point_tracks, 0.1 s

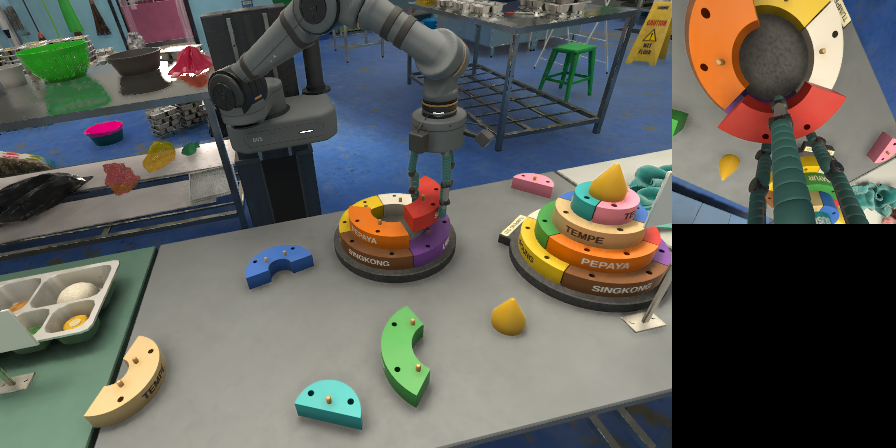R 215 -49 829, 10 81 58, -21 -55 81, 65. Base. Camera 582, -10 -81 -57
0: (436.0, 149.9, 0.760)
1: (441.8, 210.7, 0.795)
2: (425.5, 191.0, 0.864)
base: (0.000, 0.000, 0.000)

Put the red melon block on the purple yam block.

0: (435.4, 151.1, 0.760)
1: (440.1, 210.6, 0.799)
2: (425.7, 193.0, 0.861)
